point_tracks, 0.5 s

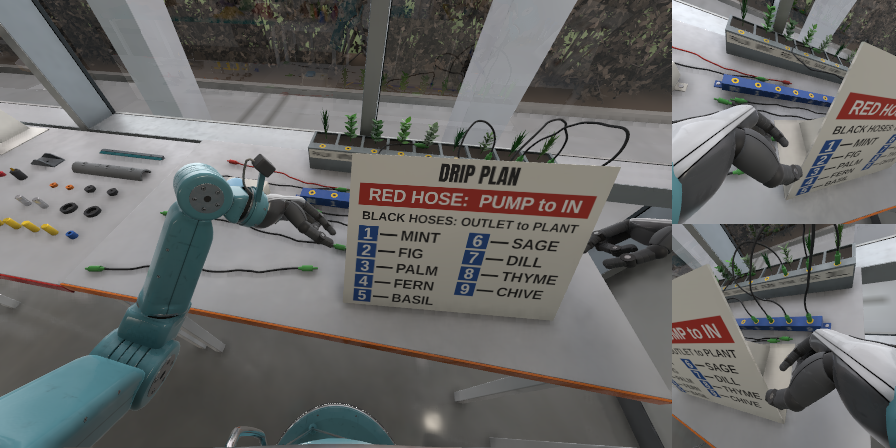R 470 55 430, -84 48 25, 8 -35 94, 21, tips 15 22 124, 15 72 125, 7 44 74. L -14 21 458, 79 59 15, -8 35 -93, 21, tips 15 -22 124, 15 -72 125, 6 -44 74. Base. Head 0 50. Camera 495, 0 -64 -77
0: (677.8, 221.4, 0.400)
1: (609.2, 259.4, 0.410)
2: (587.4, 248.7, 0.449)
3: (0.015, 0.022, 0.124)
4: (0.015, 0.072, 0.125)
5: (0.007, 0.044, 0.074)
10: (275.3, 196.0, 0.439)
11: (326.4, 238.6, 0.439)
12: (328.7, 230.3, 0.477)
13: (0.015, -0.022, 0.124)
14: (0.015, -0.072, 0.125)
15: (0.006, -0.044, 0.074)
base: (0.000, 0.000, 0.000)
head: (0.000, 0.871)

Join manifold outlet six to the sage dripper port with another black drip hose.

0: (647.2, 234.1, 0.412)
1: (581.3, 270.7, 0.423)
2: (562.4, 259.3, 0.461)
5: (0.006, 0.044, 0.074)
10: (298.8, 211.0, 0.447)
11: (348.9, 253.0, 0.447)
12: (349.4, 243.6, 0.485)
